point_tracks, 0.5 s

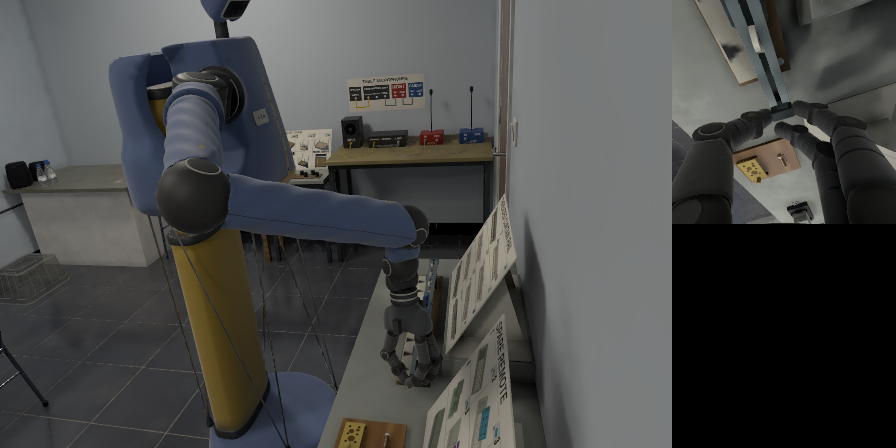R 172 341 1094, 13 97 18, 79 1 -61, 11, tips 0 -26 177, 15 19 179, -15 -2 174. Base. Camera 798, -10 -92 -37
0: (406.6, 325.7, 1.072)
1: (406.1, 374.9, 1.104)
2: (418.6, 377.6, 1.084)
3: (0.000, -0.026, 0.177)
4: (0.015, 0.019, 0.179)
5: (-0.015, -0.002, 0.174)
base: (0.000, 0.000, 0.000)

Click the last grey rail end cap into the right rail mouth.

0: (406.8, 324.2, 1.079)
1: (408.5, 373.6, 1.107)
2: (416.5, 375.3, 1.095)
3: (0.000, -0.015, 0.173)
4: (0.015, 0.001, 0.171)
5: (-0.015, -0.003, 0.174)
